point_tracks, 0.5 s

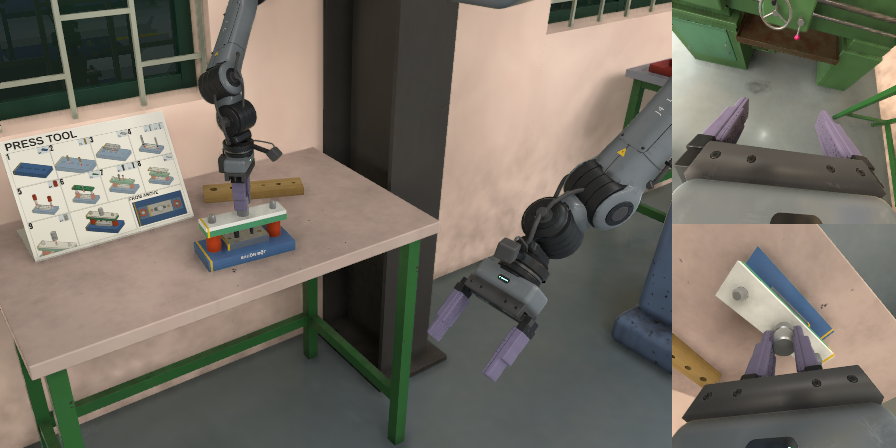R -219 -52 1591, 0 88 47, -11 47 -88, 28. L 175 171 929, -60 80 -7, -60 -39 70, 94. Base. Camera 854, 1 -88 -48
0: (238.0, 153.3, 1.534)
1: (243.7, 196.4, 1.612)
2: (238.9, 205.5, 1.570)
10: (514.5, 278.0, 0.937)
11: (434.1, 327.6, 0.969)
12: (495.0, 371.0, 0.889)
base: (0.000, 0.000, 0.000)

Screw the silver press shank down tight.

0: (238.4, 153.1, 1.535)
1: (244.3, 195.1, 1.619)
2: (238.3, 206.9, 1.564)
